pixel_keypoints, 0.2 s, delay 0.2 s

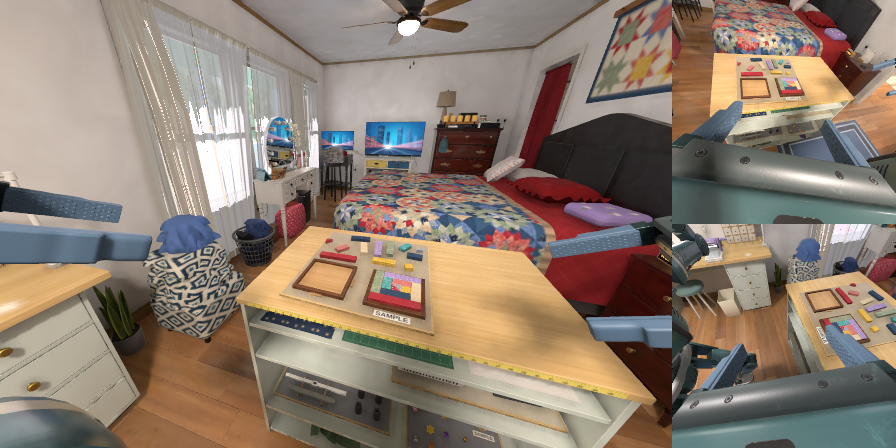R 266 62 243, -75 28 60, 42 -51 75, 110. L -207 2 211, 57 14 81, 77 26 -59, 110. Base. Head 21 23. Camera 1293, 0 -92 -39

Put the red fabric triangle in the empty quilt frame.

R906553500 L074456500 B527534513
